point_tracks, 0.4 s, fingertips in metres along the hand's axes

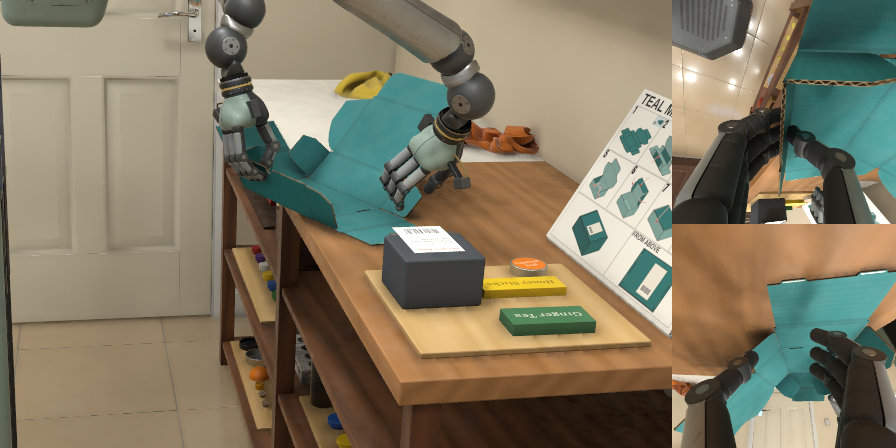R 134 -59 1897, -35 62 70, -83 16 -54, 59, tips 0 -39 145, 23 38 147, 0 38 146, -23 38 146. L -143 -96 2010, 24 96 16, 81 -29 51, 0, tips 0 10 143, 23 -5 145, 0 -5 145, -23 -6 145. Base. Camera 1489, 5 -95 -32
0: (440.5, 142.4, 1.813)
1: (429.7, 185.7, 1.919)
2: (393.7, 192.0, 1.876)
3 thumb: (0.000, -0.039, 0.145)
4 index: (0.023, 0.038, 0.147)
5 middle: (0.000, 0.038, 0.146)
6 ring: (-0.023, 0.038, 0.146)
10: (241.1, 107.5, 1.991)
11: (262.3, 169.6, 2.015)
12: (253.1, 172.4, 2.005)
13 thumb: (0.000, 0.010, 0.143)
14 index: (0.023, -0.005, 0.145)
15 middle: (0.000, -0.005, 0.145)
16 ring: (-0.023, -0.006, 0.145)
base: (0.000, 0.000, 0.000)

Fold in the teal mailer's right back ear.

0: (438.0, 162.6, 1.862)
1: (424.0, 199.1, 1.972)
2: (389.0, 205.2, 1.928)
10: (241.6, 107.6, 1.993)
11: (262.6, 169.6, 2.017)
12: (253.4, 172.5, 2.006)
13 thumb: (0.000, -0.010, 0.132)
14 index: (0.023, 0.005, 0.140)
15 middle: (0.000, 0.006, 0.140)
16 ring: (-0.023, 0.008, 0.138)
